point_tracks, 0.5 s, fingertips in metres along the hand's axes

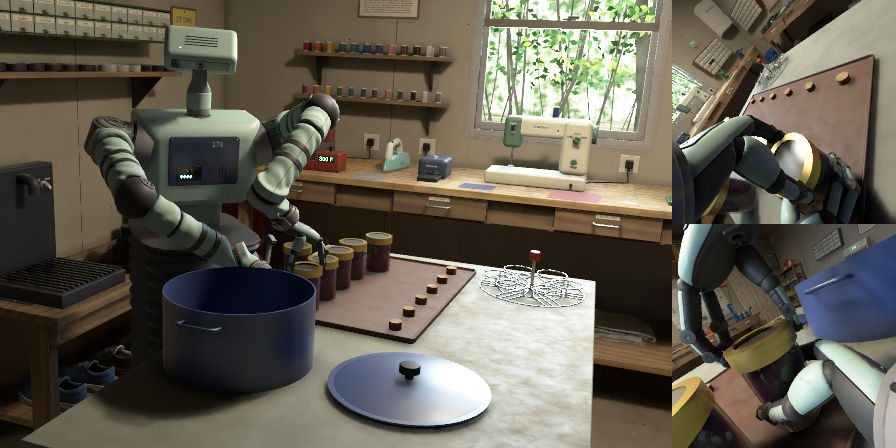R -62 162 1631, 92 37 11, 3 22 -97, 57, tips 13 5 105, 20 73 105, 6 75 105. L -65 99 1615, -4 97 23, -86 8 -51, 68, tips 12 2 105, 19 -80 107, 5 -77 106. Base. Camera 571, 5 -97 -23
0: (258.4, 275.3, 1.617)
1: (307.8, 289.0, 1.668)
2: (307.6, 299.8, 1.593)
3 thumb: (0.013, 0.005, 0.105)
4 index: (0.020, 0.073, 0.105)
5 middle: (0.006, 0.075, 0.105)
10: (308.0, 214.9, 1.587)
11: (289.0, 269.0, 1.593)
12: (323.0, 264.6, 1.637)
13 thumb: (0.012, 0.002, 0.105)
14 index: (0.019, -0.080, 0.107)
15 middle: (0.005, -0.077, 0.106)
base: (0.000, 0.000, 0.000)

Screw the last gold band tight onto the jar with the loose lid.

0: (258.2, 275.3, 1.617)
1: (307.6, 290.0, 1.661)
2: (307.4, 298.7, 1.600)
3 thumb: (0.015, 0.034, 0.101)
4 index: (0.019, 0.058, 0.104)
5 middle: (0.005, 0.061, 0.103)
10: (307.4, 216.0, 1.585)
11: (292.1, 264.9, 1.631)
12: (319.1, 271.0, 1.594)
13 thumb: (0.012, -0.024, 0.105)
14 index: (0.018, -0.072, 0.108)
15 middle: (0.005, -0.061, 0.103)
